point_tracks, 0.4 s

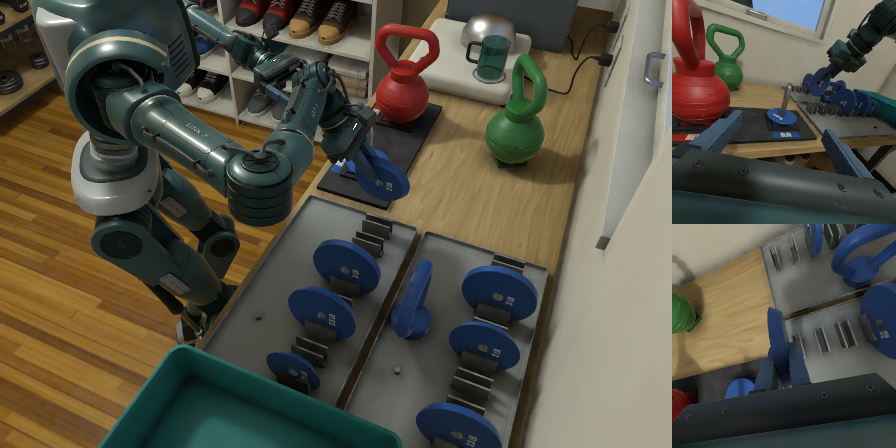R 73 -101 1073, 53 67 51, -44 74 -51, 14. L -73 -316 1322, 73 56 -38, -67 54 -50, 110. Base. Camera 1712, 0 -69 -72
0: (339.9, 122.0, 1.011)
1: (376.5, 164.0, 1.082)
2: (369.3, 176.2, 1.064)
10: (268.8, 65.9, 1.368)
11: (284.0, 100.9, 1.290)
12: (322.7, 77.7, 1.355)
base: (0.000, 0.000, 0.000)

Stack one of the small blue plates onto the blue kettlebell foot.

0: (323.2, 99.3, 1.014)
1: (368.4, 133.8, 1.080)
2: (363.7, 142.5, 1.076)
10: (268.6, 65.9, 1.368)
11: (283.8, 100.8, 1.290)
12: (322.5, 77.6, 1.355)
